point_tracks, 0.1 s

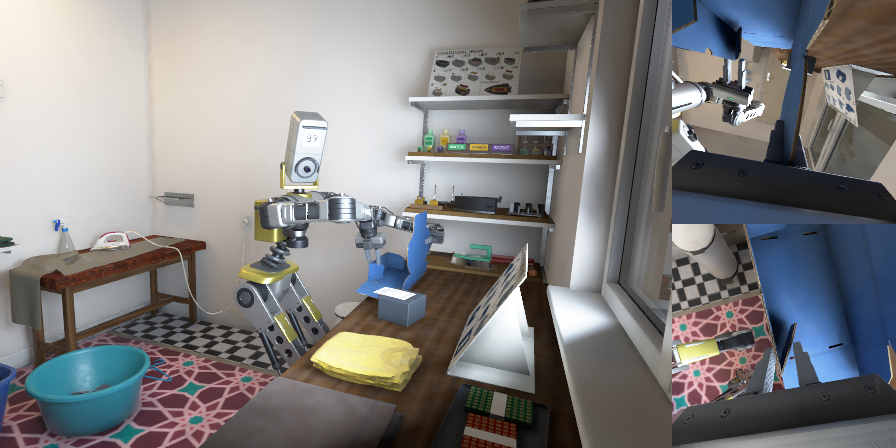R 153 149 1707, 20 89 40, 90 0 -44, 26. L 379 72 1816, -44 16 -88, 90 9 -43, 3. Base. Camera 507, 3 -99 -16
0: (368.3, 233.9, 1.658)
1: (367.8, 260.2, 1.717)
2: (378.7, 260.6, 1.696)
10: (431.1, 234.9, 1.922)
11: (426.9, 240.3, 1.811)
12: (421.7, 239.8, 1.821)
base: (0.000, 0.000, 0.000)

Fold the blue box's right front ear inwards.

0: (371.5, 233.8, 1.600)
1: (374.6, 260.6, 1.659)
2: (385.8, 259.8, 1.638)
10: (430.8, 236.6, 1.922)
11: (426.0, 242.2, 1.812)
12: (421.3, 241.6, 1.821)
